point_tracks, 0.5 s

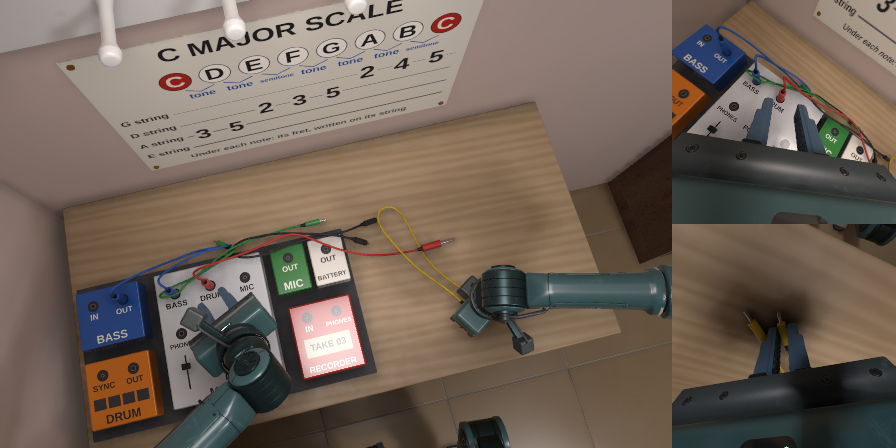R 244 154 1019, 1 28 96, -69 69 -20, 11. L -185 121 867, -44 -33 83, 77 -62 16, 28. Base. Camera 1039, -1 -27 -96
0: (487.6, 298.8, 0.904)
1: (476.3, 302.5, 1.022)
2: (465.3, 315.0, 1.016)
10: (237.6, 342.3, 0.767)
11: (226.6, 292.4, 0.871)
12: (201.6, 312.3, 0.863)
base: (0.000, 0.000, 0.000)

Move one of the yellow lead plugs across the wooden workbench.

0: (488.8, 296.2, 0.897)
1: (475.4, 302.3, 1.014)
2: (468.1, 310.6, 1.010)
